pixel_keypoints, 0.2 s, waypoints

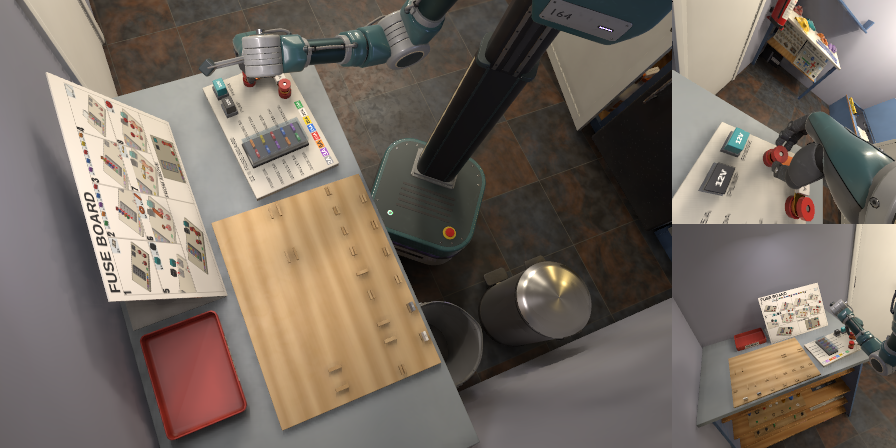R -195 -341 1133, -8 29 95, -30 -92 26, 23, tips 15 28 124, 25 66 126, 7 67 125, -10 43 56, -22 42 51. Base. Camera 1045, 8 -31 -95

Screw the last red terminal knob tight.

R408220501418284501407260500t500498500i499501500m500501500r500500500l501499500 B500500500
